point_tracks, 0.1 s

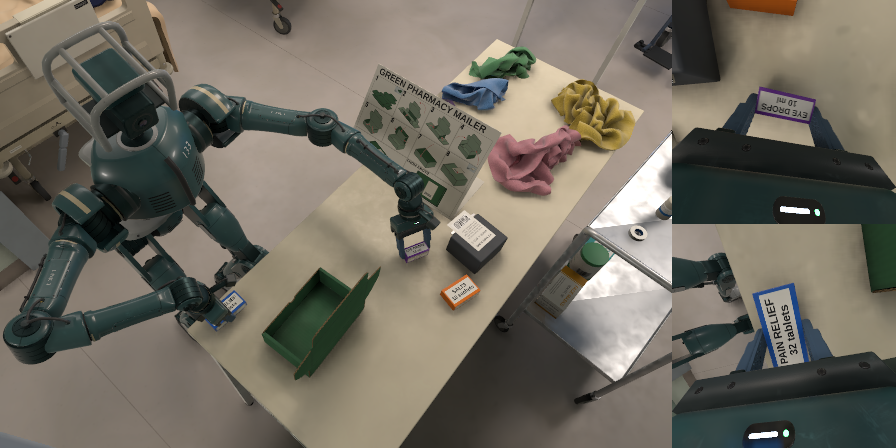R -294 226 1280, 19 34 92, 71 60 -37, 49. L 222 70 1376, 16 80 58, -91 34 -22, 69. Base. Camera 1248, 0 -53 -85
0: (202.5, 300.5, 1.170)
1: (214.6, 300.7, 1.293)
2: (231.1, 318.1, 1.268)
10: (410.5, 213.5, 1.306)
11: (399.7, 253.6, 1.366)
12: (427.4, 242.4, 1.385)
base: (0.000, 0.000, 0.000)

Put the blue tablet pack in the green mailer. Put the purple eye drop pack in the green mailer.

0: (198.8, 293.1, 1.133)
1: (212.3, 294.4, 1.256)
2: (228.3, 311.8, 1.231)
10: (410.9, 204.8, 1.268)
11: (400.2, 246.3, 1.328)
12: (427.6, 235.1, 1.348)
